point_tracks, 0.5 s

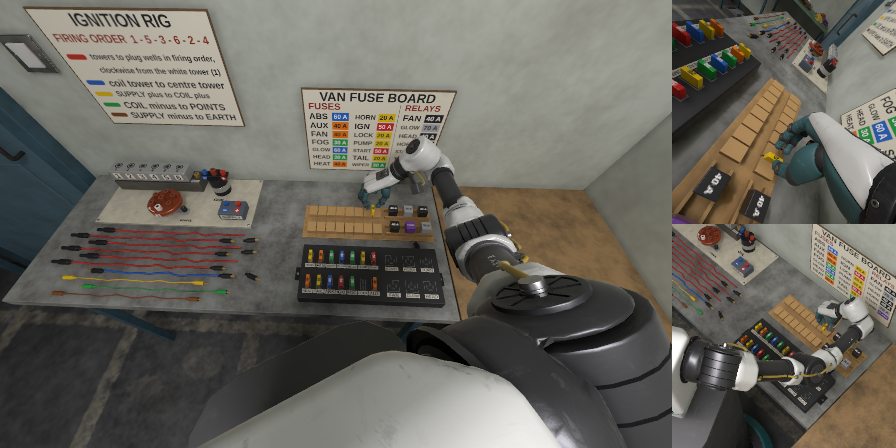R 120 -63 844, 0 58 82, -100 -3 2, 15, tips 15 32 125, 24 62 126, 6 62 125, -10 40 66, -21 39 60. Base. Head -25 55. Camera 720, 0 -57 -82
0: (377.1, 176.4, 0.746)
1: (377.9, 203.5, 0.844)
2: (366.8, 203.3, 0.845)
3: (0.015, 0.032, 0.125)
4: (0.024, 0.062, 0.126)
5: (0.006, 0.062, 0.125)
6: (-0.010, 0.040, 0.066)
7: (-0.021, 0.039, 0.060)
base: (0.000, 0.000, 0.000)
head: (-0.437, 0.961)

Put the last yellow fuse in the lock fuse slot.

0: (377.0, 178.9, 0.755)
1: (377.8, 205.5, 0.852)
2: (366.8, 205.2, 0.853)
4: (0.024, 0.063, 0.126)
6: (-0.010, 0.040, 0.065)
7: (-0.021, 0.039, 0.059)
